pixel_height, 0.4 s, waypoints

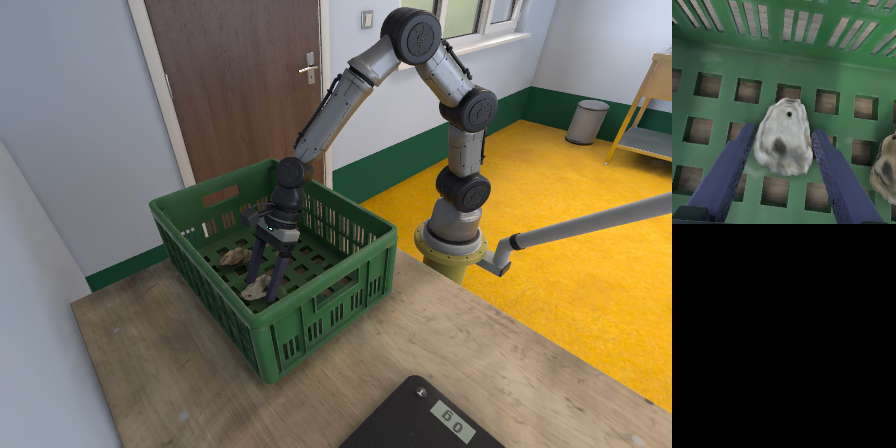R -156 508 488, -33 89 -33, -71 0 71, 56. Camera 536, -1 59 81, 100 1 0

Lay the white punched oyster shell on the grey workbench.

R259283034500500500488
